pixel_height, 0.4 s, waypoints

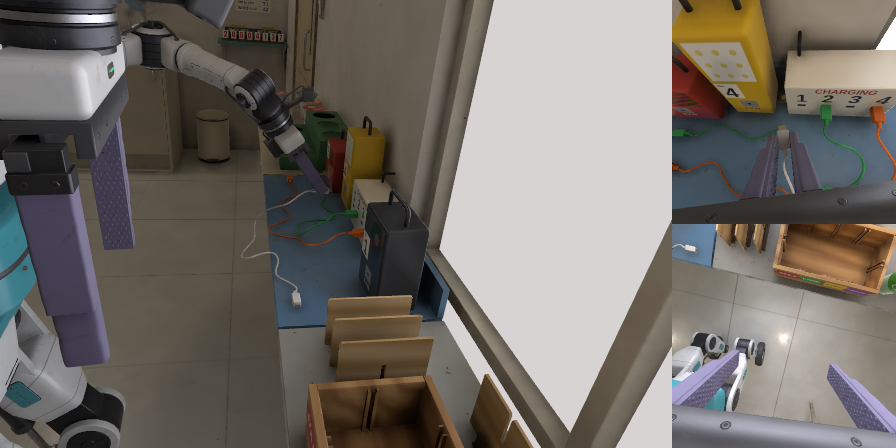R -155 209 282, 0 100 0, 25 0 -97, 128. L -4 404 953, 52 82 21, 37 1 -93, 17. Base. Camera 488, 4 46 89, 100 -8 0

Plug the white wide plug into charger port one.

R104280278 L335200057499523499483 B500500500
